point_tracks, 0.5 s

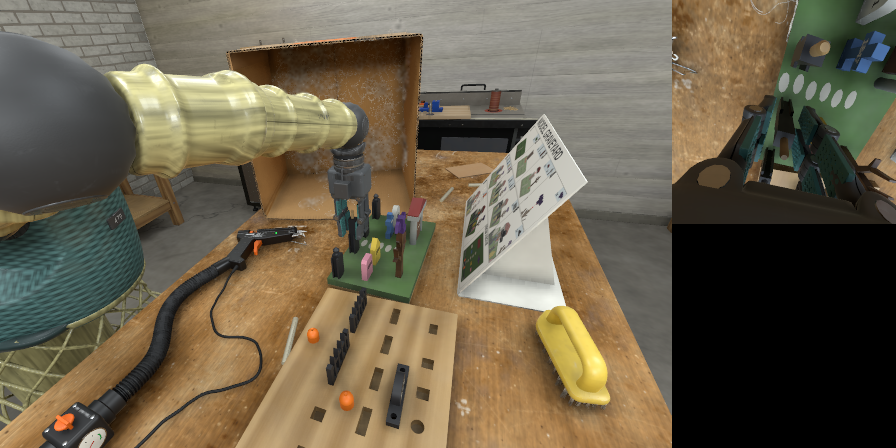R 40 6 744, 9 86 51, 90 15 -40, 30. Base. Camera 479, -8 -86 -51
0: (348.8, 177.4, 0.683)
1: (342.2, 223.9, 0.754)
2: (362.3, 227.2, 0.734)
base: (0.000, 0.000, 0.000)

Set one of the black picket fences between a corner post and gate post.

0: (347.0, 147.5, 0.645)
1: (340.2, 199.4, 0.716)
2: (361.3, 202.1, 0.696)
